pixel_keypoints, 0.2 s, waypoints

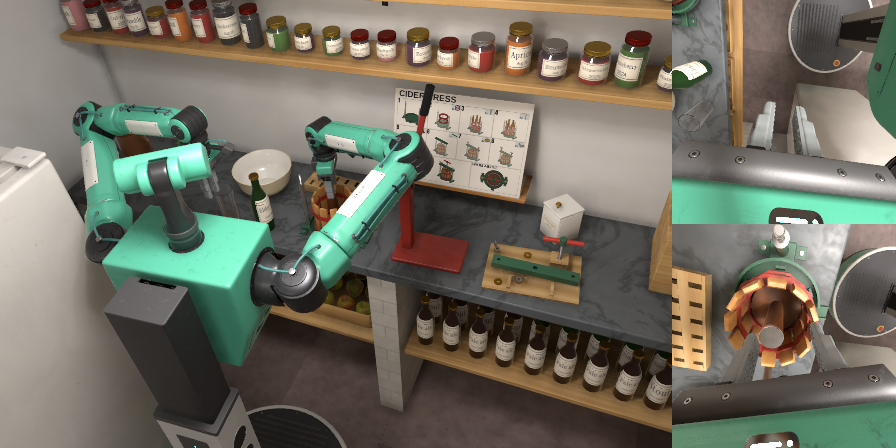R -13 -113 1812, 15 74 66, -11 68 -73, 58. L -333 -90 1553, 13 74 66, -45 64 -63, 21. Base. Camera 1341, -11 -73 -67

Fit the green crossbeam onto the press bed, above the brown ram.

R495408475505443475500468475 L363394500371456500380442500 B500500500
